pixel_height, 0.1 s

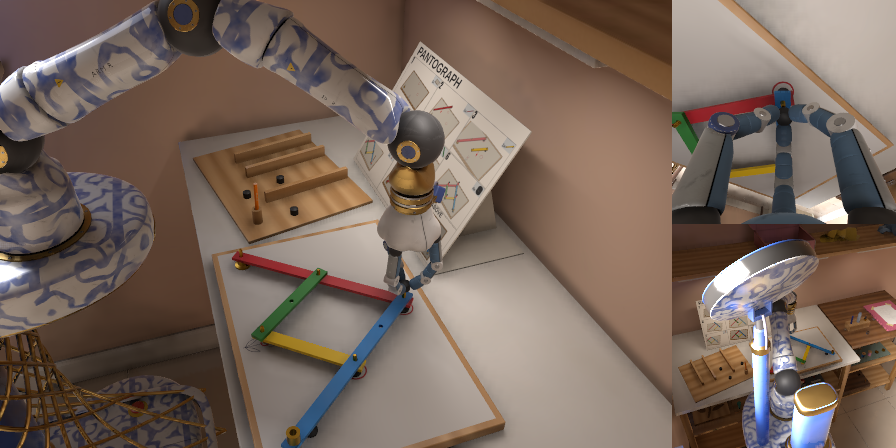R 98 622 657, 0 100 0, 44 0 -90, 12, tips 0 -14 146, 12 7 146, -12 7 146. Base. Camera 705, -1 61 79, 100 2 0

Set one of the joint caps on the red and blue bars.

R404283075500500500488t500507497i490495495m509495495 B500500500
